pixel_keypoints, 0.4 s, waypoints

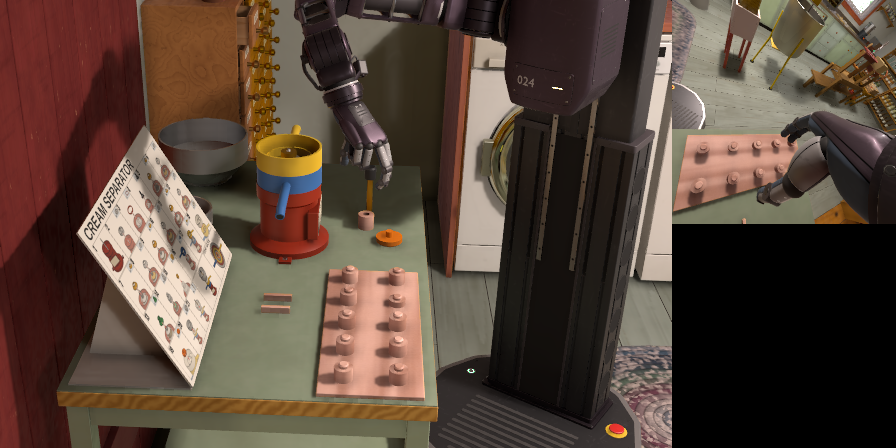R 44 -87 1574, -12 83 55, 71 46 -53, 70, tips 13 -2 104, 20 80 105, 5 81 105, -8 34 55, -18 33 50. Base. Camera 892, 2 -89 -45

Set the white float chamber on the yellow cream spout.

R472299542461377545476413535t500500500i500500500m500500500r500500500l501500499
